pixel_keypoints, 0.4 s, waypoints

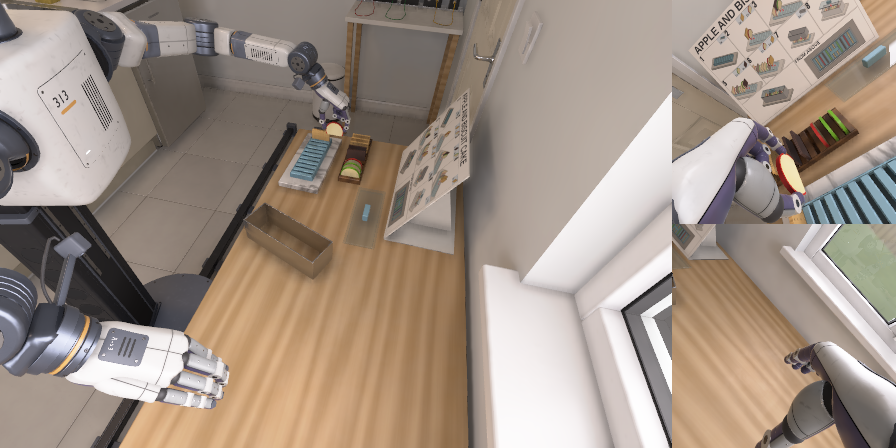R -214 201 461, -3 67 74, 100 -1 5, 96, tips 15 -12 123, 21 106 124, 4 106 125, -13 107 122, -28 104 102. L -3 -313 1105, -3 67 74, -97 -21 15, 33, tips 15 -13 124, 15 -79 125, 6 -44 64, -10 -41 57, -21 -41 52. Base. Camera 732, 3 -67 -74

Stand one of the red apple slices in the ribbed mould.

R306664500297723499384719500 L483304540477353536489356537t501489499i501510499m500499498r500498499l500499499 B500500500
